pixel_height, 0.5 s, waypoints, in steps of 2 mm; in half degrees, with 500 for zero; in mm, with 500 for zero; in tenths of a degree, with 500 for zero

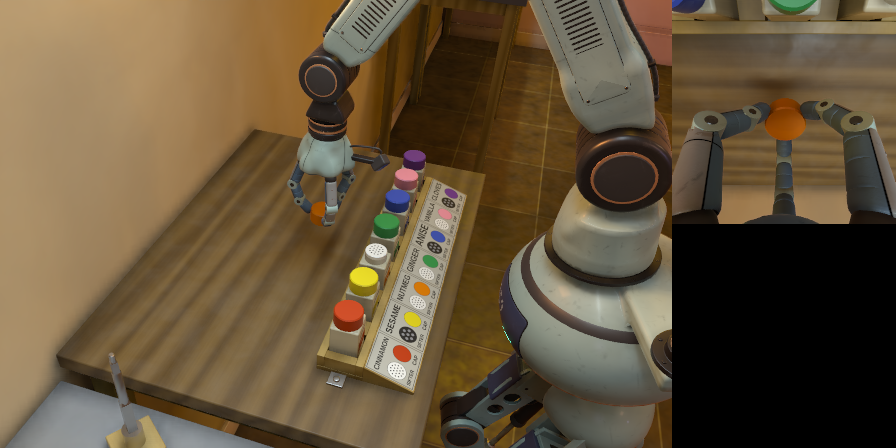R 2 632 856, -1 100 1, -74 0 -67, 35, tips 0 -24 146, 23 14 146, -23 13 145. Base. Camera 1570, 2 61 79, 100 -4 0

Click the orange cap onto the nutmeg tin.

R367222489499500499486t500522489i473483484m527485485 B500500500
